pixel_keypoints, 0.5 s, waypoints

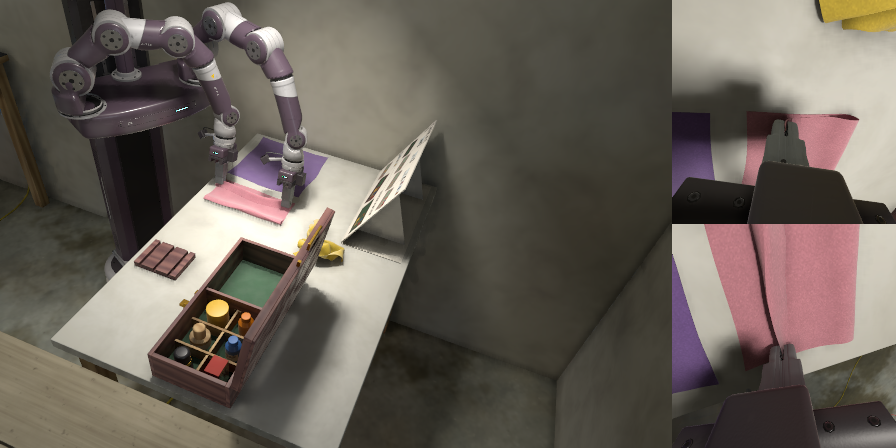R -383 -147 1682, -19 87 45, -31 38 -87, 2. L -160 -68 1633, -18 87 46, -32 39 -86, 2. Base. Camera 1060, 11 -75 -66

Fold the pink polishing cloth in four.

R389383503387431505383435500 L455417503448471500452465505 B500500500
